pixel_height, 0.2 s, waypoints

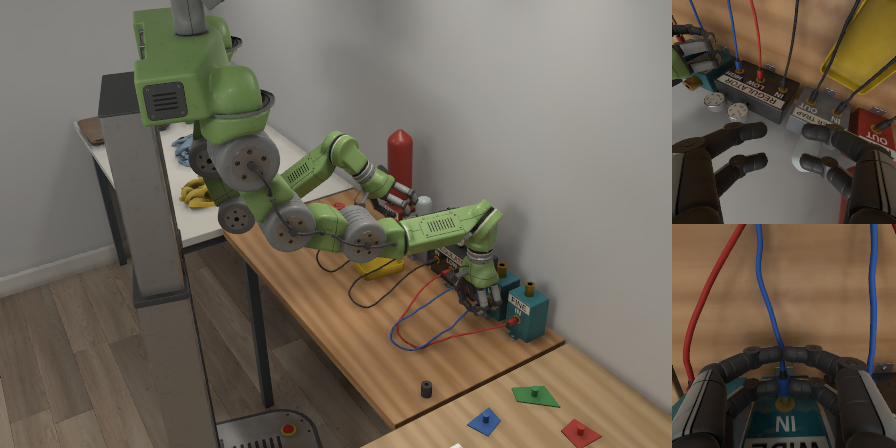R 297 1022 1304, 1 100 1, -49 -1 87, 0, tips 19 -7 132, 18 6 131, -18 11 129, -18 -12 129. L 141 868 1527, 65 76 6, -55 41 73, 33, tips 18 25 131, 18 -24 131, -18 -25 131, -18 25 131. Base. Camera 1061, -2 51 86, 100 5 0

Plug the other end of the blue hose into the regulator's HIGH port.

R481303044499498500501t500523478i500468468m500469474r500532474 L404211192500500500501t500501501i500500500m500500500r500500500 B501500501
